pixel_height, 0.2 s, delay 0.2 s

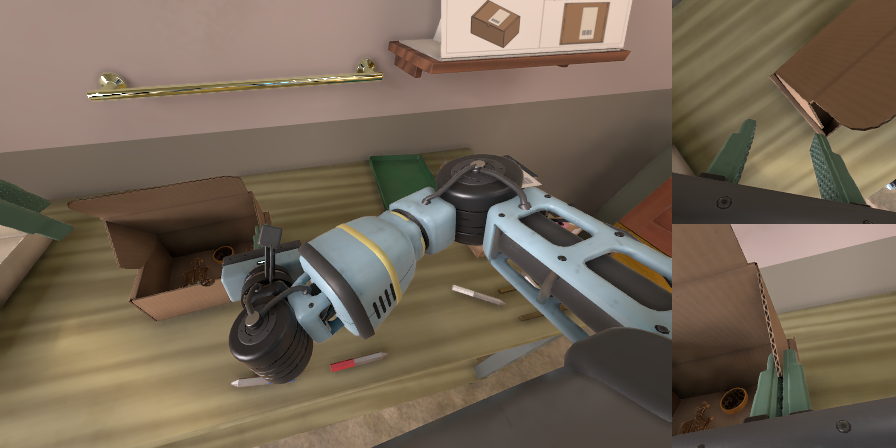R -128 319 288, -29 20 94, 95 0 30, 2. L -363 208 216, 7 93 35, 80 16 -58, 53. Base. Head -17 46. Camera 432, 0 72 70, 100 0 0

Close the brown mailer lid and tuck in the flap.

R264232110499501499499 L064176251468561517507 B500500500
